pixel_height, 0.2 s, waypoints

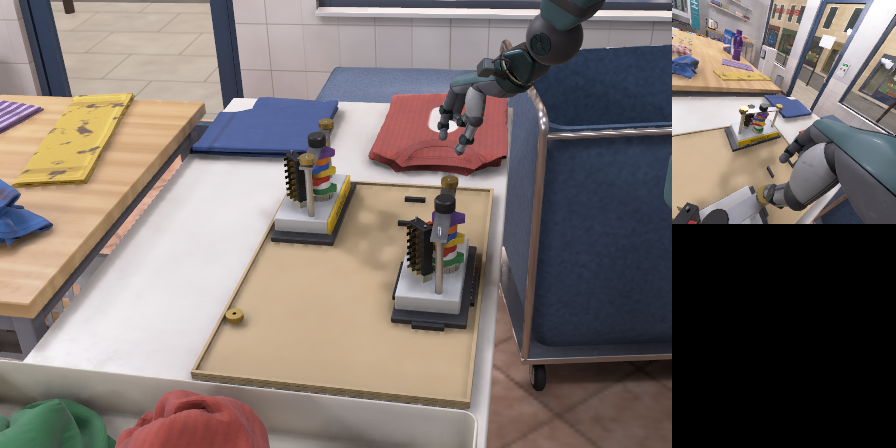R 153 569 1188, -34 93 -11, -37 -3 93, 22, tips 15 21 124, 15 72 125, 6 43 74. Base. Camera 805, -3 52 86, 100 5 0

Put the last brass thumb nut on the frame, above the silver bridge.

R436149223502490497501t499500500i500500500m500500500 B500500500
